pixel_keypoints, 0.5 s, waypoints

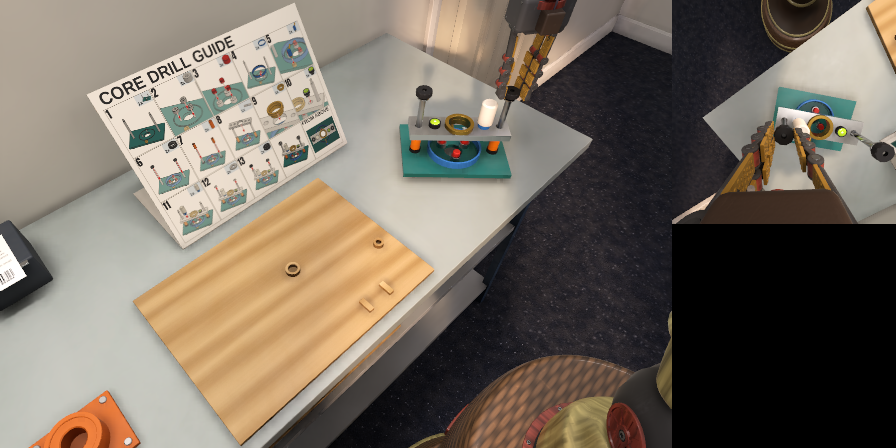R 331 -257 866, 1 62 79, -98 16 -11, 30. Camera 700, -1 -62 -78

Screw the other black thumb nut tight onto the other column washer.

R696201499690289500660296498
